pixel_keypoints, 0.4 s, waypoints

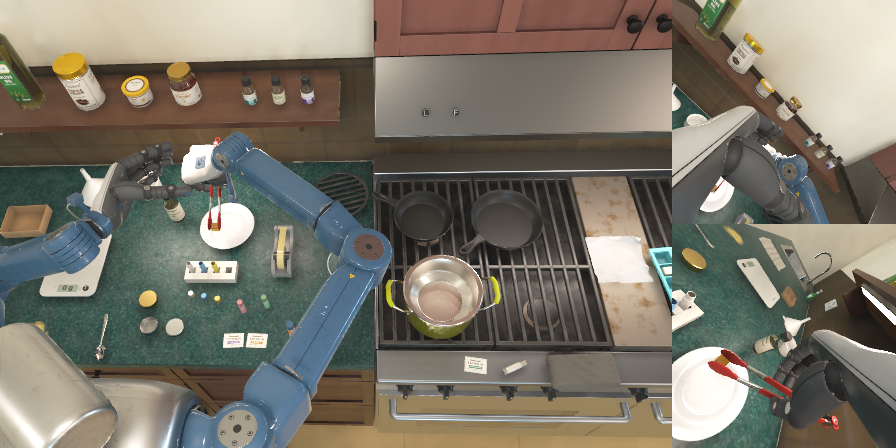R -367 -118 1587, 6 18 98, -100 -2 6, 23, tips 22 38 176, 34 83 178, 9 82 178, -15 61 80, -31 59 72. L -371 -124 1216, 89 -31 34, 46 65 -60, 136, tips 21 15 175, 30 -148 177, 6 -149 178, -18 -150 173, -40 -147 146. Camera 1393, -6 -53 -84

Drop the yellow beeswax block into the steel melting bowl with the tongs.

R370431425387448431377447430t501511498i499494498m500495498r500500500l501500500 L284440500347449500329388500t500500500
